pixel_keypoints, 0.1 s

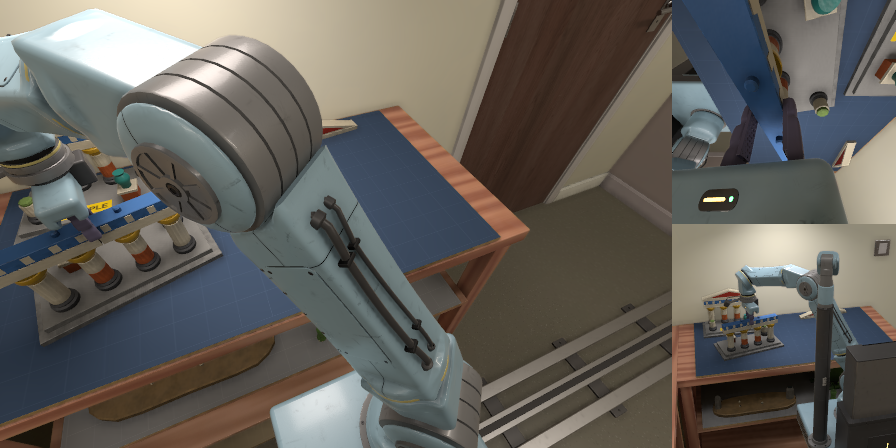R -362 -10 471, 0 66 75, -58 -61 54, 29. Base. Camera 505, 0 -66 -75

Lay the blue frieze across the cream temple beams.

R194385502256508492249469510
